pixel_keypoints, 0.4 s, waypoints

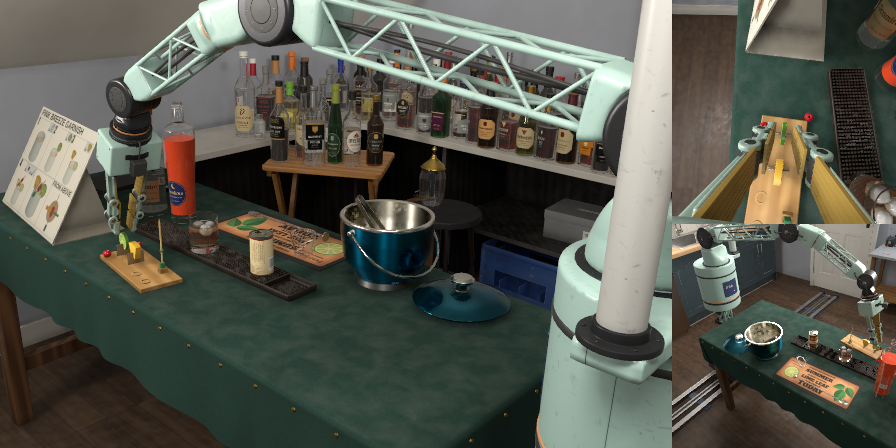R -500 -6 1759, -23 78 58, 80 -19 57, 28. Base. Camera 1470, 1 -94 -35

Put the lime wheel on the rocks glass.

R293451506280515506299508506 B500500500
